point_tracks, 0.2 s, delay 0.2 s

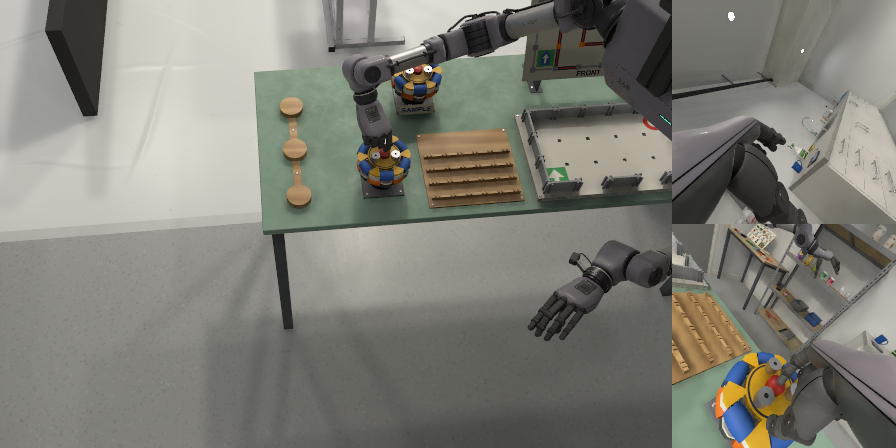R 117 -226 1996, -1 51 86, 44 77 -45, 23, tips 15 20 124, 23 73 126, 5 43 73, -11 40 65, -27 38 58. L 460 227 1572, -45 86 24, 63 12 77, 96, tips 15 12 123, 26 -105 124, 5 -106 125, -16 -106 122, -40 -102 103. Base. Camera 2556, 1 -51 -86
0: (380.1, 113.5, 1.893)
1: (373.7, 135.7, 2.006)
2: (381.1, 147.0, 1.986)
3: (0.015, 0.020, 0.124)
4: (0.023, 0.073, 0.126)
5: (0.005, 0.043, 0.073)
6: (-0.011, 0.040, 0.065)
7: (-0.027, 0.038, 0.058)
10: (575.6, 280.9, 1.543)
11: (556.9, 327.5, 1.616)
12: (535.4, 327.2, 1.527)
13: (0.015, 0.012, 0.123)
14: (0.026, -0.105, 0.124)
15: (0.005, -0.106, 0.125)
16: (-0.016, -0.106, 0.122)
17: (-0.040, -0.102, 0.103)
base: (0.000, 0.000, 0.000)

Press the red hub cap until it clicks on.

0: (379.5, 115.5, 1.902)
1: (373.1, 137.4, 2.015)
2: (380.5, 148.8, 1.995)
3: (0.015, 0.019, 0.124)
4: (0.022, 0.074, 0.126)
6: (-0.012, 0.040, 0.065)
7: (-0.027, 0.037, 0.059)
10: (575.7, 280.9, 1.543)
11: (557.0, 327.5, 1.616)
12: (535.5, 327.2, 1.527)
